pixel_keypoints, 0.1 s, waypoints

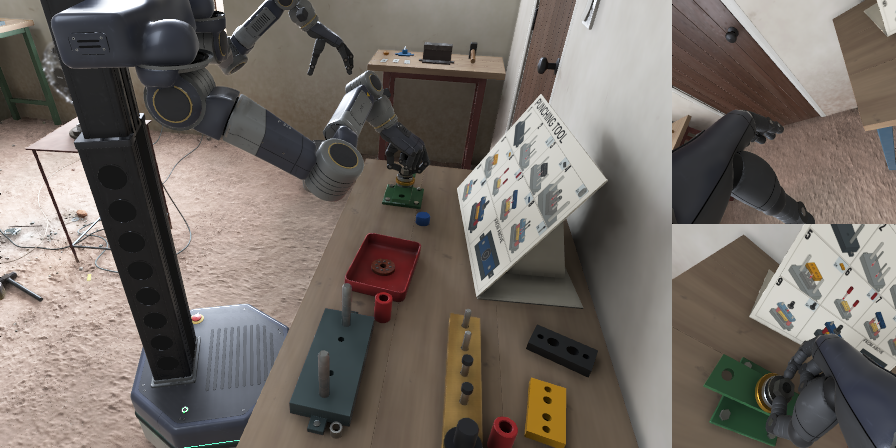R 177 -127 1155, 0 84 55, 95 18 -27, 13, tips 18 27 107, 18 65 109, 7 45 63, -10 43 56, -22 42 51. L -18 -457 1358, -1 83 55, -99 8 -13, 96, tips 15 12 123, 21 -106 124, 4 -106 125, -13 -107 122, -28 -104 102. Base. Camera 1425, 0 -83 -55

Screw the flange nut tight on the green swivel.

R573357499560424494576423505t499497500i499504500m500499505r500500503l501498503 L493206499474272500512270500 B500500500
